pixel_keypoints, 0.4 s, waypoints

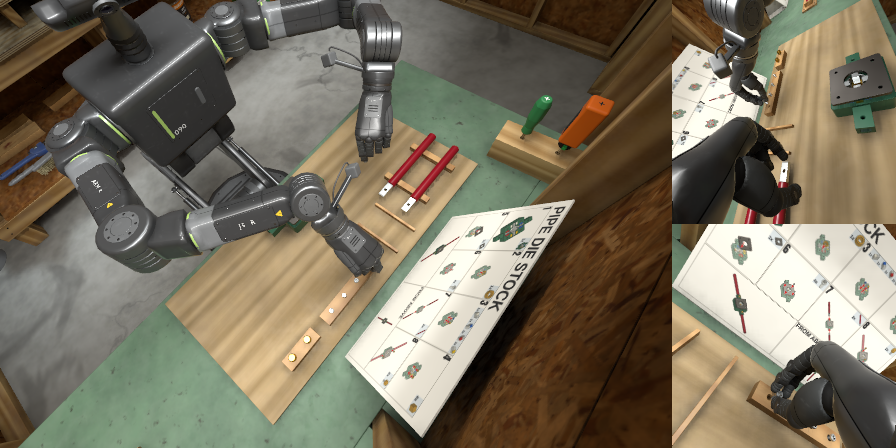R 66 78 694, 12 42 90, 77 53 -36, 2, tips 15 37 124, 24 54 126, 7 55 125, -10 41 60, -21 40 54. L 72 -176 743, 10 40 91, 17 -91 38, 19, tips 15 -23 124, 15 -71 126, 6 -43 74, -10 -40 66, -22 -39 60. Base. Camera 742, -10 -40 -91

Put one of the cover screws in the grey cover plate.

R475433553482474542489475549t500507498i499497499m500497499r500500500l500500500 L529331500531378498528395501t500500500i500500500m500499500r500500500l500500500 B500500500
